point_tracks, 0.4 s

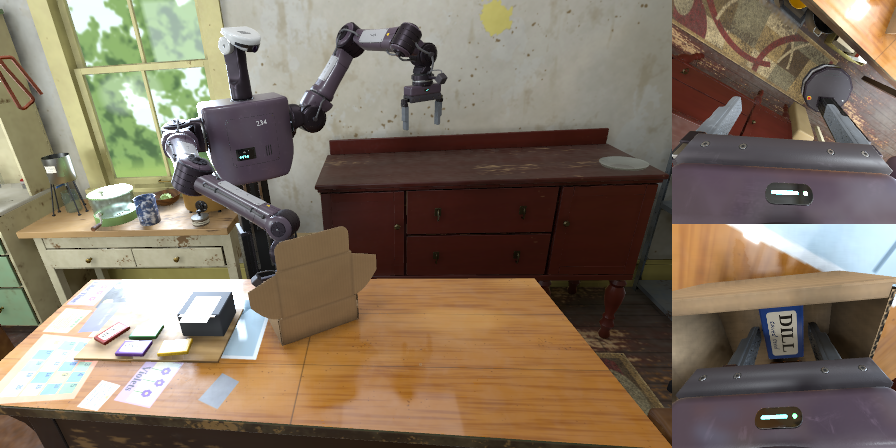R -119 263 1169, 7 90 42, -42 -36 83, 62. L 279 -327 1336, 7 90 43, -92 23 -33, 110. Base. Camera 743, -7 -90 -42
0: (288.4, 279.7, 1.118)
1: (298.3, 323.3, 1.135)
2: (288.6, 307.6, 1.204)
10: (421.5, 83.9, 1.285)
11: (403.5, 125.4, 1.314)
12: (437.4, 119.6, 1.357)
base: (0.000, 0.000, 0.000)

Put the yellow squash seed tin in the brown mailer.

0: (285.4, 259.1, 1.091)
1: (295.6, 304.2, 1.108)
2: (285.9, 289.2, 1.176)
10: (421.5, 83.9, 1.284)
11: (403.6, 125.5, 1.314)
12: (437.4, 119.6, 1.357)
